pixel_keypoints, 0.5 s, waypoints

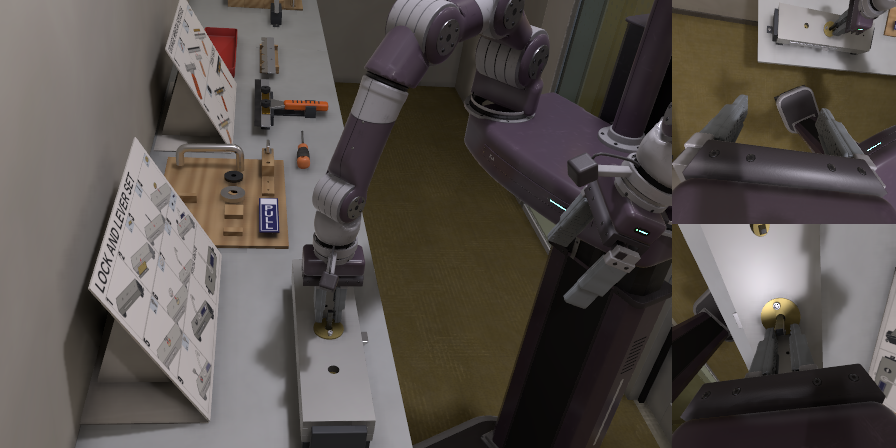R -13 146 1186, -8 83 55, -99 -2 -12, 20. L 282 49 860, -41 67 62, 4 -66 75, 94. Base. Camera 879, 8 -82 -56

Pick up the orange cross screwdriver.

R496500491509592490469588491 L798455500723511500742611500 B500500500
